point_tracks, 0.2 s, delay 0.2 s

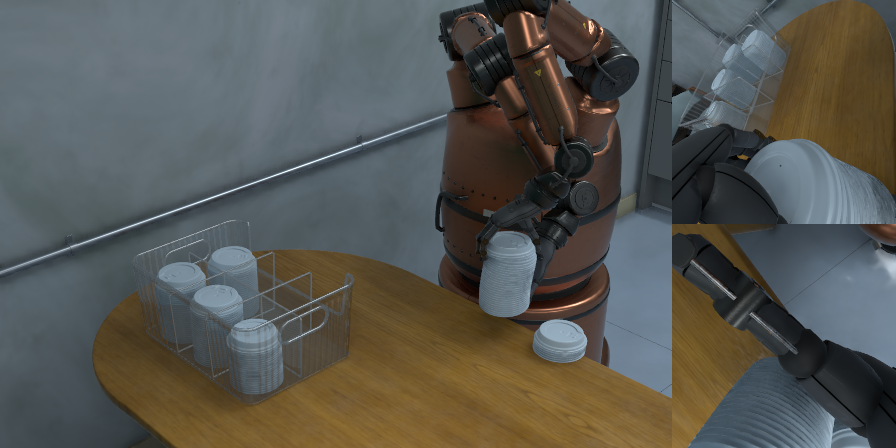R 319 107 1889, -74 38 -56, 5 85 52, 55, tips 103 1 27, 20 68 88, 4 71 94, -11 67 89. L 315 48 1849, 2 90 44, 100 -3 1, 81, tips 13 16 100, 17 -90 103, 3 -84 105, -11 -83 102. Camera 1615, -2 -90 -44
0: (543.6, 254.5, 1.956)
1: (504.8, 263.0, 1.869)
2: (503.2, 295.9, 1.908)
3: (0.103, 0.001, 0.027)
4: (0.020, 0.068, 0.088)
5: (0.004, 0.071, 0.094)
6: (-0.011, 0.067, 0.089)
10: (509.2, 190.0, 1.796)
11: (532.8, 248.3, 1.850)
12: (478.6, 250.1, 1.848)
13: (0.013, 0.016, 0.100)
14: (0.017, -0.090, 0.103)
15: (0.003, -0.084, 0.105)
16: (-0.011, -0.083, 0.102)

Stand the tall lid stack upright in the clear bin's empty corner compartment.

0: (518.8, 242.8, 1.936)
1: (478.8, 251.9, 1.850)
2: (478.0, 285.1, 1.889)
3: (0.103, 0.001, 0.026)
4: (0.020, 0.067, 0.088)
5: (0.004, 0.070, 0.093)
6: (-0.011, 0.066, 0.089)
10: (482.8, 177.5, 1.777)
11: (507.5, 236.7, 1.831)
12: (452.7, 238.8, 1.829)
13: (0.013, 0.014, 0.101)
14: (0.017, -0.089, 0.103)
15: (0.003, -0.082, 0.105)
16: (-0.011, -0.082, 0.102)
